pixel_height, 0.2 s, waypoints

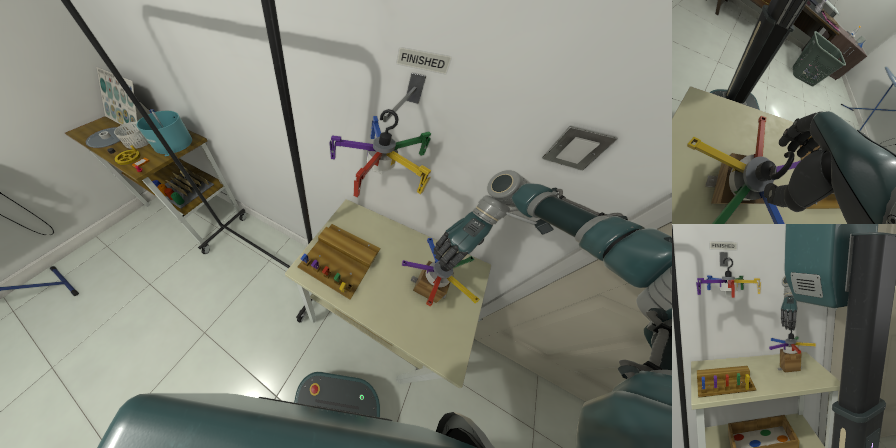R 337 568 305, 1 100 -1, -79 0 -61, 51, tips 15 14 125, 21 80 125, 4 80 125, -12 80 122, -28 82 109. Base. Camera 787, 0 80 60, 100 0 0

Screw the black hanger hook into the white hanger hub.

R453257219500560500499t500500500i500500500m500500500r500500500l500500500 B500500500
